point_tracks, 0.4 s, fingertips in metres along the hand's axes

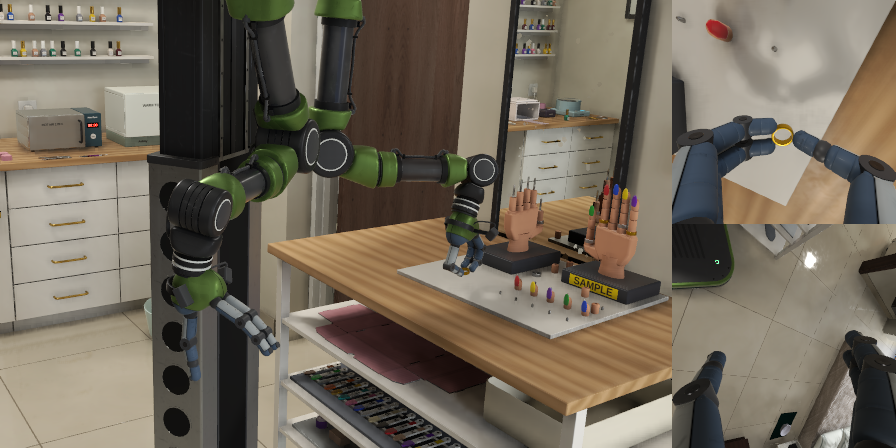R -161 204 1243, 43 90 5, 82 -36 -44, 126, tips 0 -75 146, 12 74 147, -12 74 147. L 292 111 1856, 11 90 43, -66 39 -65, 15, tips 0 17 129, 12 -15 131, -12 -15 130. Base. Camera 637, 4 -96 -27
0: (194.6, 286.0, 1.237)
1: (193.4, 370.4, 1.275)
2: (266.5, 342.5, 1.210)
3 thumb: (0.000, -0.075, 0.146)
4 index: (0.012, 0.074, 0.147)
5 middle: (-0.012, 0.074, 0.147)
10: (461.3, 224.7, 1.804)
11: (459.3, 275.4, 1.844)
12: (467.9, 268.7, 1.867)
13 thumb: (0.000, 0.017, 0.129)
14 index: (0.012, -0.015, 0.131)
15 middle: (-0.012, -0.015, 0.130)
base: (0.000, 0.000, 0.000)

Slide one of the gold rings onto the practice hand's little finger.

0: (194.7, 285.9, 1.237)
1: (193.5, 370.3, 1.275)
2: (266.6, 342.4, 1.211)
10: (453.4, 215.7, 1.821)
11: (457.3, 265.1, 1.864)
12: (468.6, 259.2, 1.875)
13 thumb: (0.000, 0.016, 0.129)
14 index: (0.012, -0.014, 0.130)
15 middle: (-0.012, -0.015, 0.131)
